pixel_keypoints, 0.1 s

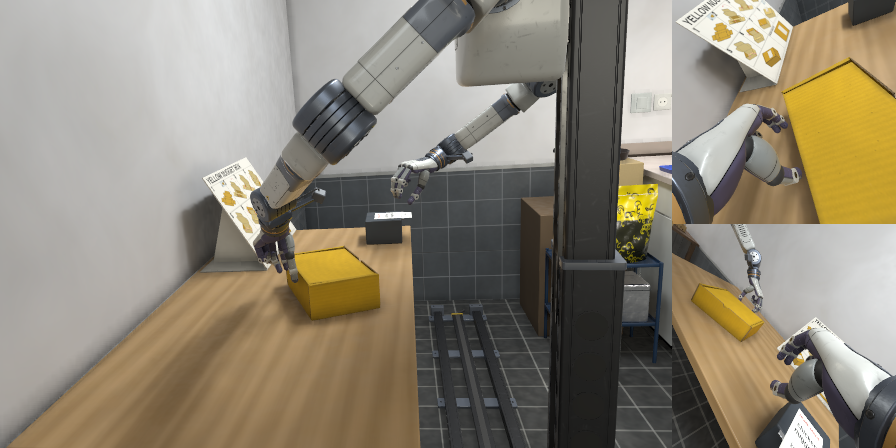R 196 -78 1576, -39 92 -2, -78 -34 -53, 34, tips 15 23 124, 23 71 126, 7 71 125, -10 40 66, -21 39 60. L -108 107 1250, 22 93 30, 39 20 -90, 68, tips 15 -5 124, 23 -88 125, 6 -89 125, -10 -41 66, -21 -39 59. Base. Camera 1275, -7 -97 -24

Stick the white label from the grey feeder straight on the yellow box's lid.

R594399515583461519567448521t500500500i500500500m500500500r500500499l500500500 L438495500458576502447562498t500500500i500501500m500501500r500500500l499500500 B500500500
